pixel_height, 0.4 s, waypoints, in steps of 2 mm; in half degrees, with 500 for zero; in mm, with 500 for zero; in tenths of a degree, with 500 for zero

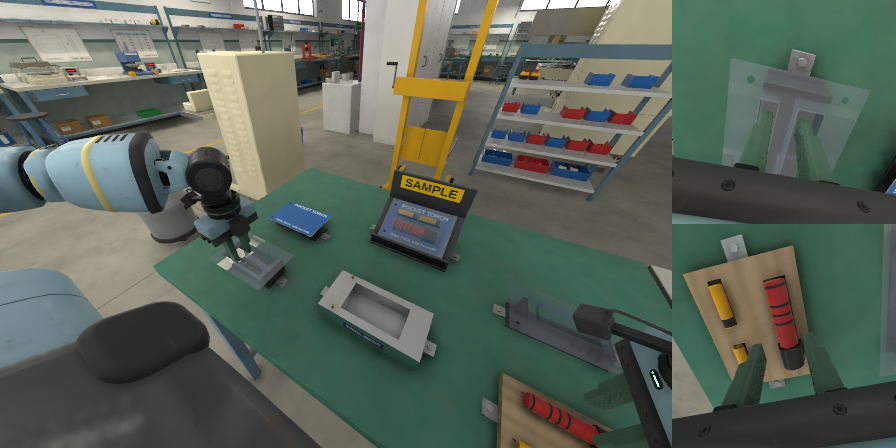R 329 360 60, -1 100 0, 52 1 85, 38. L -227 389 371, 0 100 0, 53 0 85, 24. Base. Camera 1270, 0 63 77, 100 0 0

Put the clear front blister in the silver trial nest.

L240251440500500499491 B500500500
